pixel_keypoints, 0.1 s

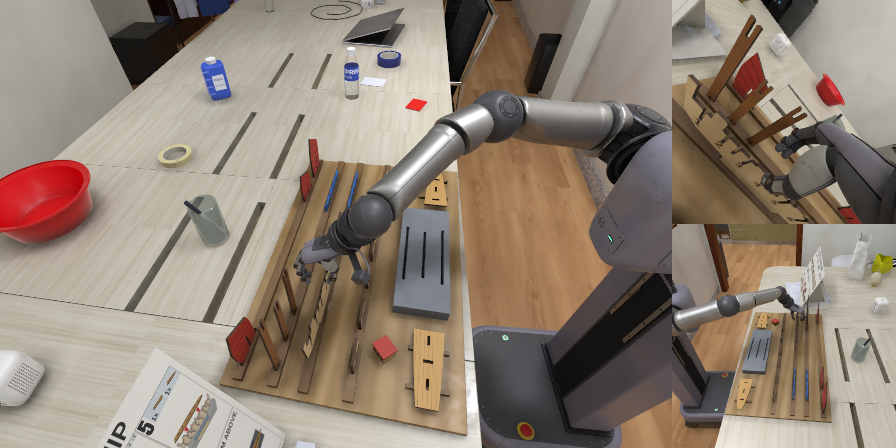R -33 107 708, 5 69 72, -98 -11 17, 31, tips 13 18 104, 19 62 105, 5 63 105, -9 34 55. Base. Camera 711, -5 -69 -73

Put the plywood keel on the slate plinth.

R477527514497588512469582513t500496500i500503500m500502500r500500500
